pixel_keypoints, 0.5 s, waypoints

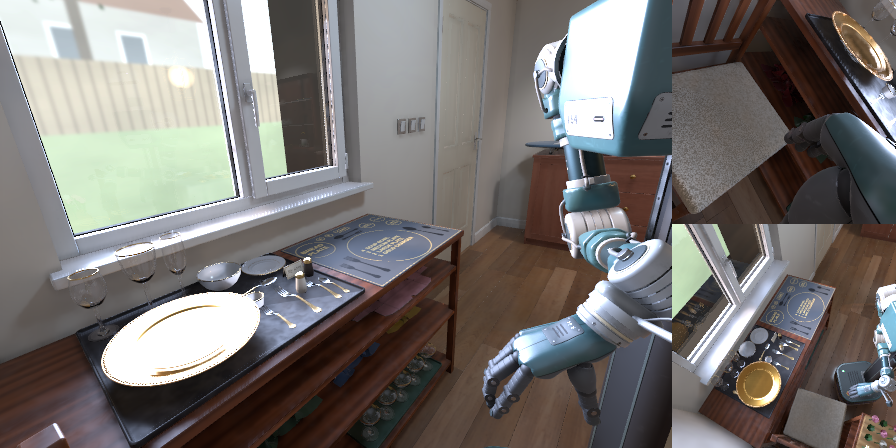R 279 254 426, 7 95 31, -98 0 20, 96, tips 15 -12 123, 21 106 124, 4 106 125, -13 107 122, -28 104 102. Base. Camera 1245, -7 -95 -31

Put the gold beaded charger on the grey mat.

R715683513 B500500500
